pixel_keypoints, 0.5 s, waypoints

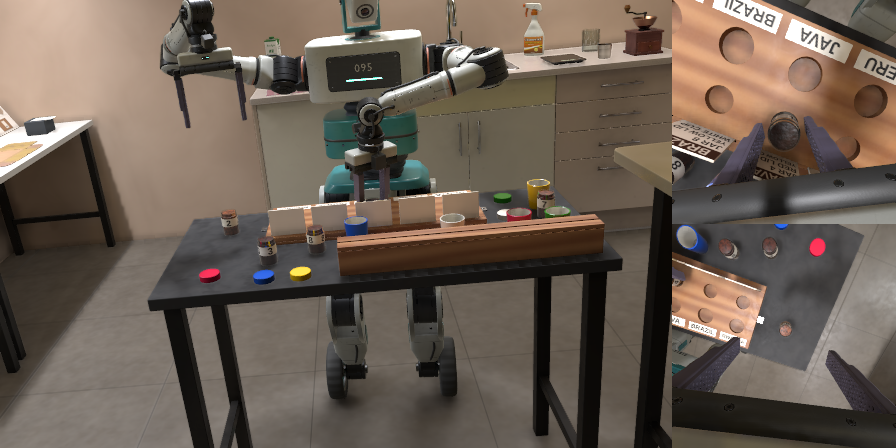R -300 -262 1643, 10 93 36, -98 16 -13, 128. L 95 -42 1715, 5 89 45, 86 -26 43, 60. Base. Camera 642, -10 -93 -36

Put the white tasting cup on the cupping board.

R372270500 L539377477556437480525450475 B500500500
